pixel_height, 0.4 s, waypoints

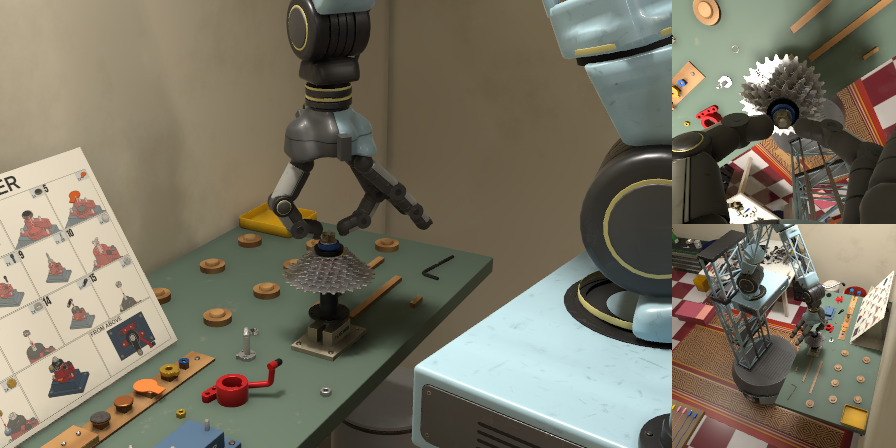R -9 453 1132, 0 100 0, 94 0 34, 20, tips 0 -23 158, 30 125 157, 0 21 161, -30 124 157. Camera 618, 0 36 93, 100 0 0

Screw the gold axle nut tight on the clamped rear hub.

R328232165500427500500t500500500i500500500m500501500r500500500
